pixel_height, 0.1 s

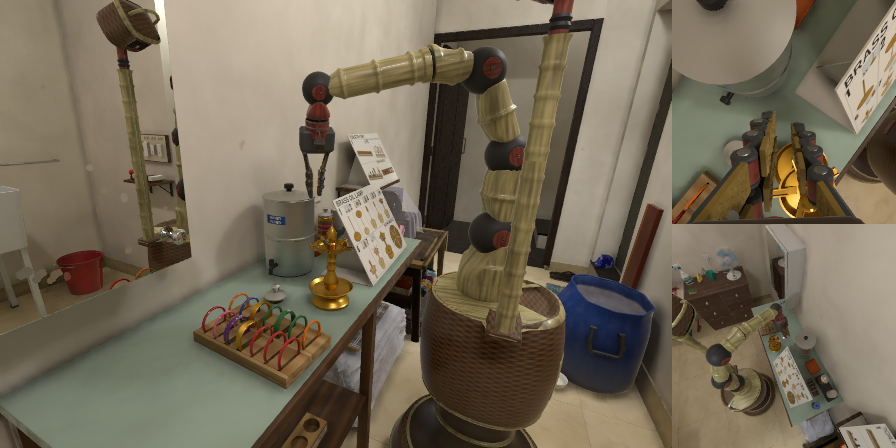R -58 188 980, -5 96 28, 98 -1 19, 14. Base. Camera 501, 1 29 96, 100 -2 0

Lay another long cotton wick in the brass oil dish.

R316178333499527498508 B500500500
